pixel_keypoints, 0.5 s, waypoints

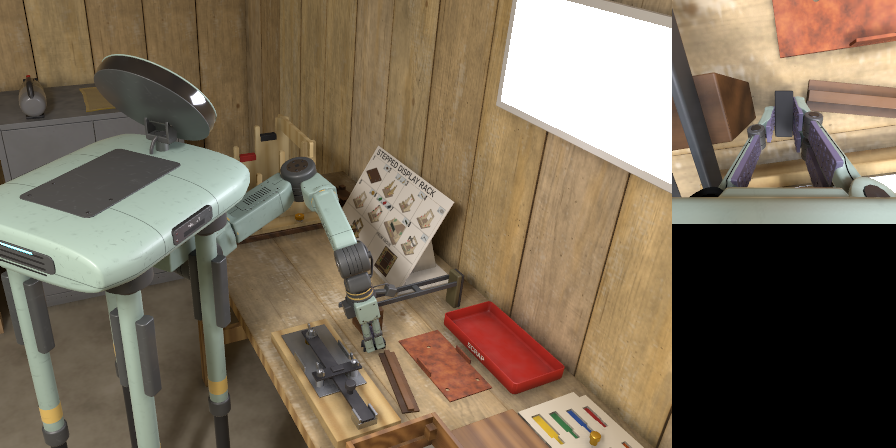R 89 283 1620, 21 82 53, 29 47 -84, 21. Base. Camera 1051, 4 -88 -48

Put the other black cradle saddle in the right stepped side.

R516563475523615474528627479
